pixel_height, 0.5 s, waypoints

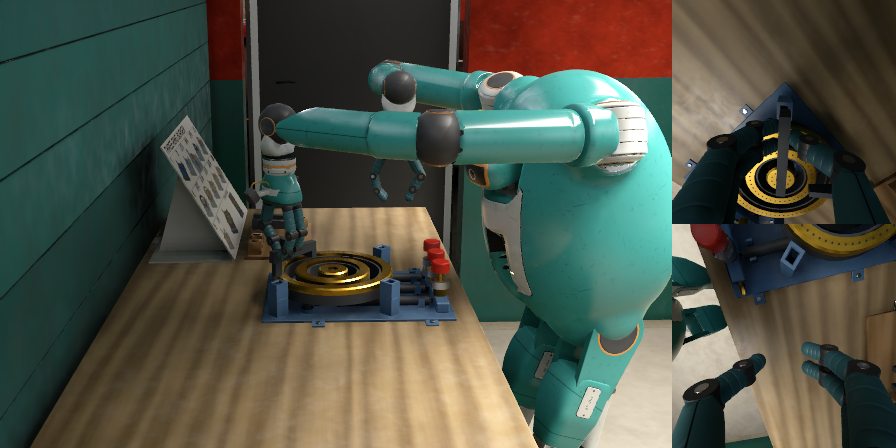R 131 474 1862, -1 100 -1, -99 -1 14, 39, tips 0 -29 145, 12 27 147, -12 27 147. L -102 496 1535, 0 100 1, -72 0 70, 5, tips 0 12 144, 12 -11 146, -12 -11 146. Base. Camera 628, 0 28 96, 100 0 0

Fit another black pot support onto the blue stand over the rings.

R395193154500500500499t500500501i500500500m500499500 L281251128499500498495t500473483i500522489m500523488 B500500500
